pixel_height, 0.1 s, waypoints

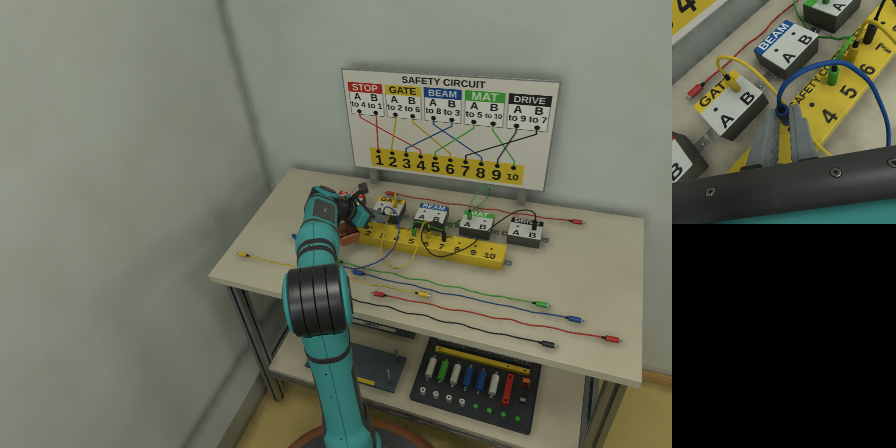R -7 1049 1213, 70 62 36, 46 0 -89, 12. Base. Camera 1150, -9 66 75, 99 14 0

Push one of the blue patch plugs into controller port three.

R380215102500500500488 B500500500
